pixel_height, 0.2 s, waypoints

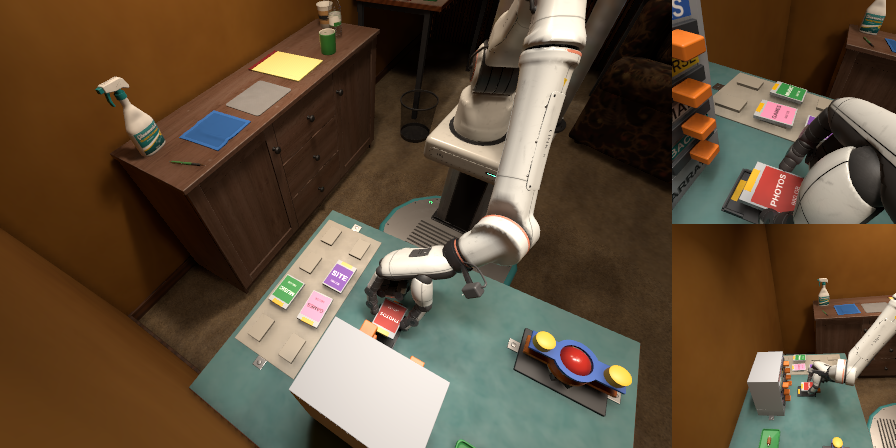R 71 675 281, -22 91 -36, -86 0 51, 29, tips 21 32 176, 21 102 178, 9 64 89, -14 61 79, -32 60 72. Base. Camera 719, -5 78 62, 100 7 0

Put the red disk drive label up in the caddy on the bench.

R387320035499500502485t501517497i502482496m500500500r500500500l501500500 B500500500
